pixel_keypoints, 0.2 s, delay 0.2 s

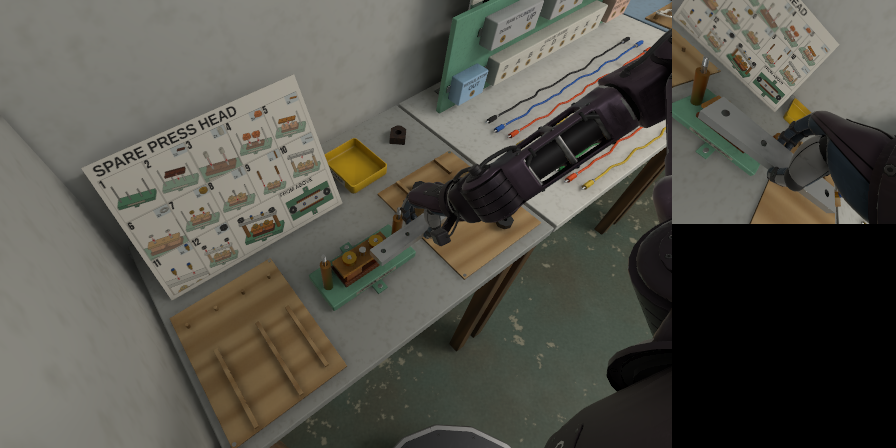R 150 4 729, 5 58 82, -58 -65 49, 26, tips 12 20 104, 21 59 105, 6 59 105, -8 34 48, -18 34 43. Base. Camera 741, -6 -58 -81

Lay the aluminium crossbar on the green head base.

R533427479537504487525487477t503528489i498485496m498486495r500500500l500500500 B500500500
